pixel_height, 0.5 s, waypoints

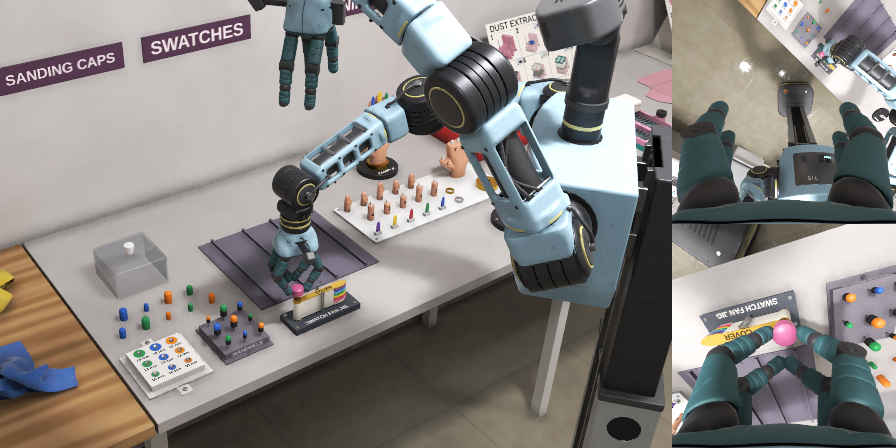R -51 1078 1432, 0 100 0, -93 0 -38, 20, tips 19 -17 131, 19 19 131, -19 7 127, -19 -5 128. L -23 544 1212, 0 100 0, 25 0 97, 112, tips 19 66 131, 19 -66 131, -19 -66 131, -19 66 131. Base. Camera 1168, 2 55 84, 100 -3 0

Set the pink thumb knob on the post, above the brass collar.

R294284083500501500485t500509497i500485495m500495498r500505498 L309079624500500500500 B499500500
